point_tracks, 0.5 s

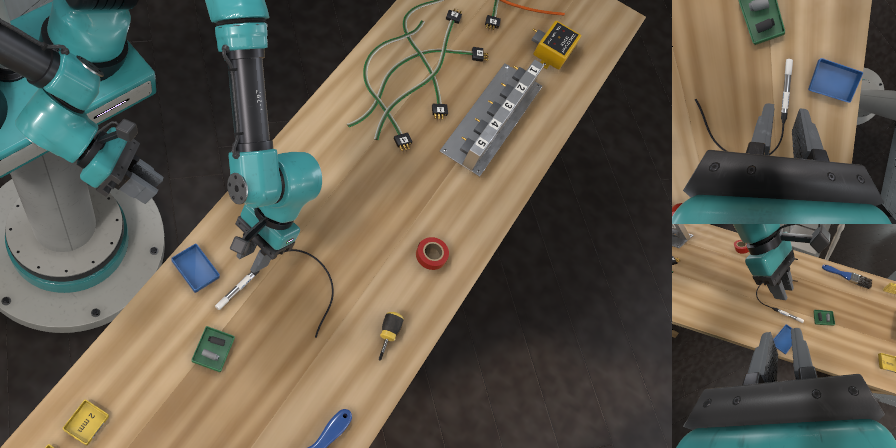R -311 -62 1396, 75 54 39, -15 71 -69, 20. L -145 58 1486, -38 70 61, -71 -64 29, 26. Camera 1451, 14 -46 -88
0: (85.8, 144.4, 1.350)
1: (151.6, 177.9, 1.410)
2: (144.1, 194.3, 1.383)
10: (276.0, 207.6, 1.413)
11: (244.2, 247.2, 1.493)
12: (261.8, 264.1, 1.479)

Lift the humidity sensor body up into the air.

0: (102.8, 159.3, 1.357)
1: (172.4, 180.7, 1.418)
2: (168.8, 197.4, 1.389)
10: (267.4, 224.5, 1.436)
11: (234.7, 261.2, 1.515)
12: (252.9, 277.8, 1.505)
